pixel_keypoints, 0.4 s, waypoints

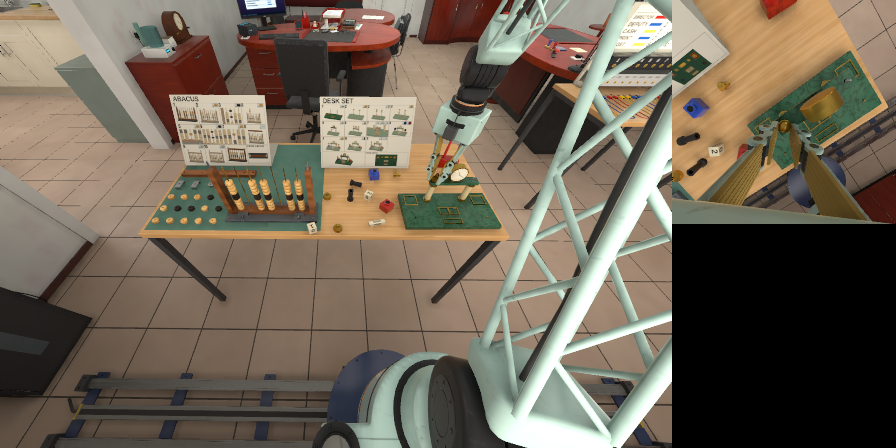R 365 -175 813, 1 62 79, 73 54 -43, 23. Base. Camera 1447, 0 -62 -79

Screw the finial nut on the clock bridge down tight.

R610382505595421505599430503 B500500500
